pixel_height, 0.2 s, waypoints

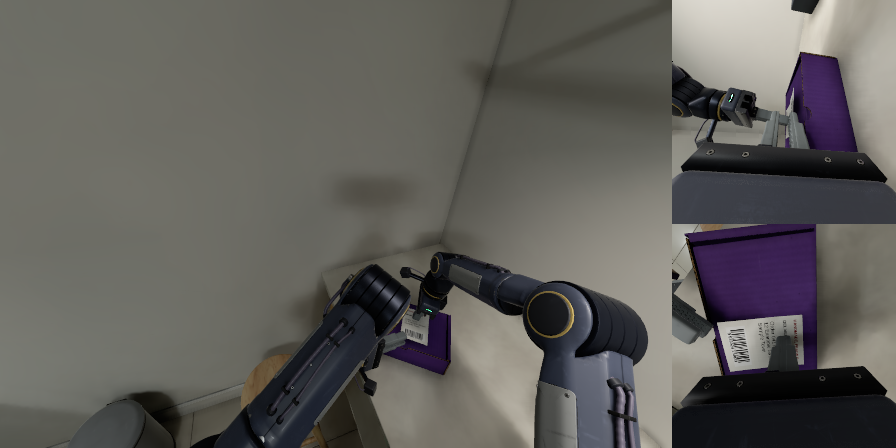R 247 672 477, -16 99 6, 35 0 94, 0. L 177 657 392, 92 10 37, -8 99 -8, 13. Base. Camera 761, 0 57 82, 100 0 0

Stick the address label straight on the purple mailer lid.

R416314093500500500501 L390333123501500501500 B500500500
